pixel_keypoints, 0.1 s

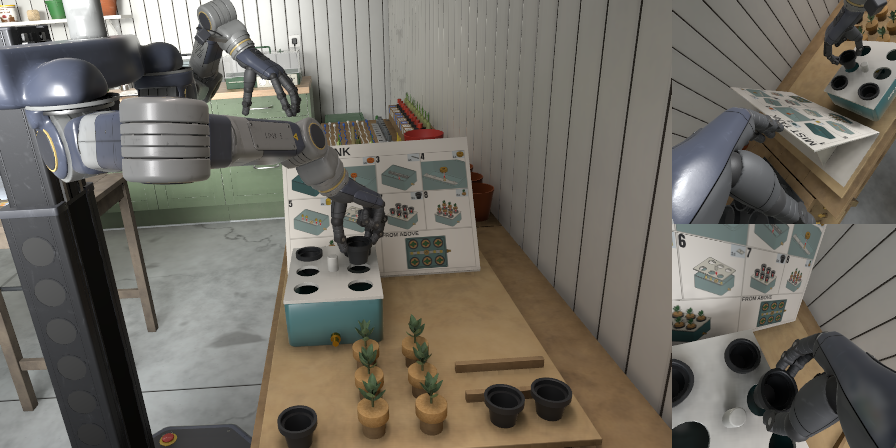R 40 31 997, 7 93 37, 81 -26 52, 46, tips 15 16 124, 24 77 125, 6 77 125, -10 42 56, -22 41 51. L -154 -256 1220, 6 93 36, -91 -9 40, 96, tips 15 12 123, 21 -106 124, 4 -106 125, -13 -107 122, -28 -104 102. Base. Camera 560, -6 -93 -37

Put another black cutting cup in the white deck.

R518440501510538505532526497t500511498i499494499m500495499r500500500l500500500 L425248500410330500454330500 B500500500
